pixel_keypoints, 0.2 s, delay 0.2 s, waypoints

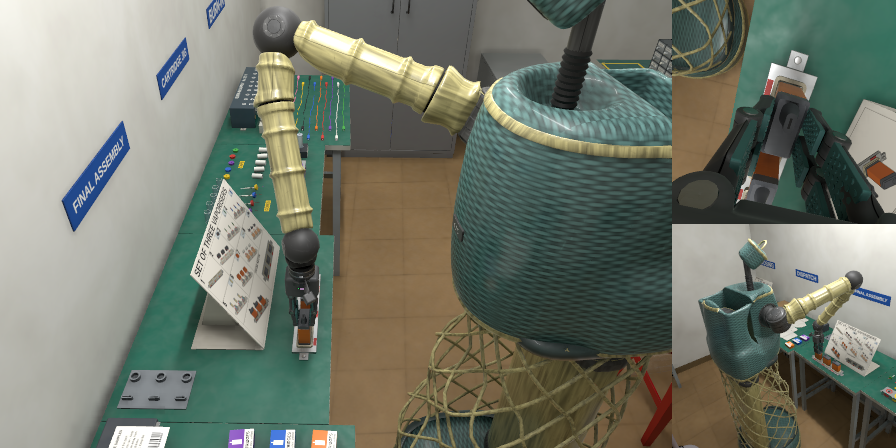R -82 232 1367, 0 80 60, -100 -1 1, 30. Base. Camera 1104, 0 -80 -60

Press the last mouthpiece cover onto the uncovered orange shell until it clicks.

R466587505475637505461637504 B500500500
